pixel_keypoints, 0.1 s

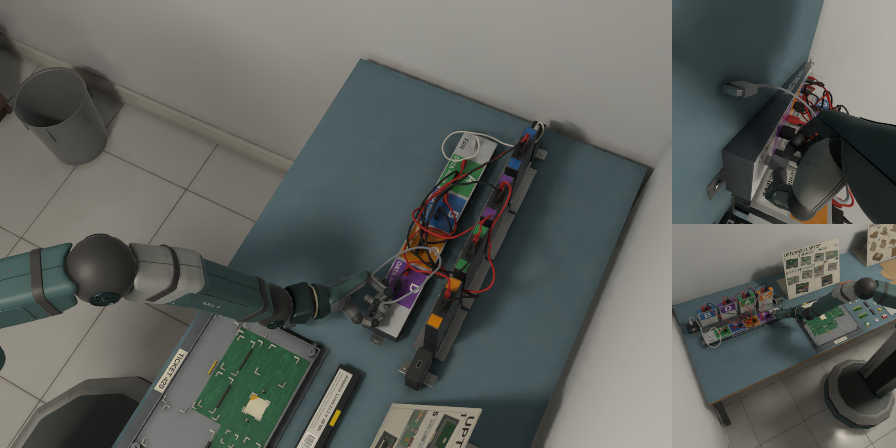R 101 166 1452, 81 54 22, 46 -82 33, 4, tips 18 33 107, 18 59 108, 7 45 65. Base. Camera 1431, -7 -44 -89

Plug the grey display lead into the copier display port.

R501580501550636501554623500t500504499i501496498m500500500 B500500500
